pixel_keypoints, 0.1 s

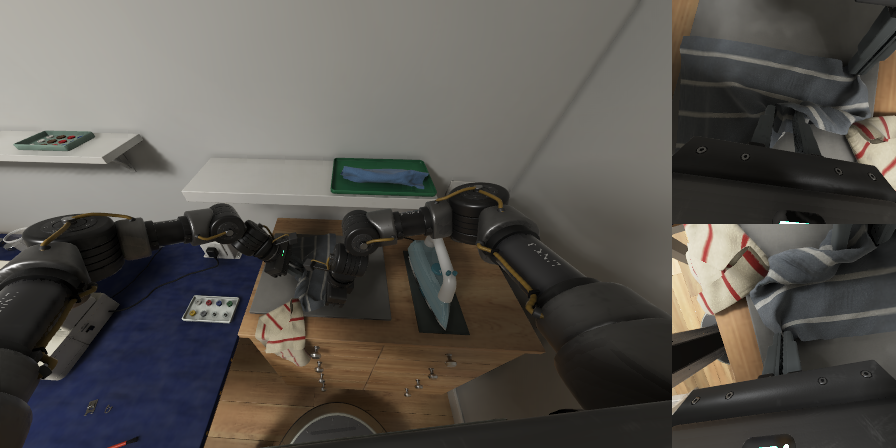R -25 224 668, -27 68 69, 2 -71 71, 2. L -117 147 729, 54 53 65, -6 80 -60, 26. Base. Head -5 45. Camera 1524, 0 -71 -71

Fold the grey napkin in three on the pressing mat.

R502580500490618495491603504 L431537487457574484460554485 B500500500
